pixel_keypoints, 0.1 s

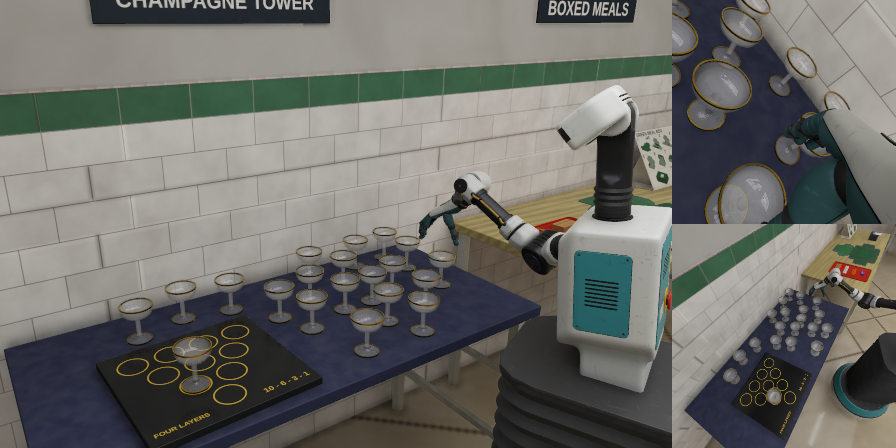R 331 47 1859, 0 94 33, -85 -17 50, 96, tips 15 -12 123, 21 105 125, 4 107 125, -12 107 121, -28 105 102. Base. Camera 825, 0 -94 -33

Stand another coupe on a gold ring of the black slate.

R603467500618525500584515500t500499500i500501500m500500500r500500500l500500500 B500500501
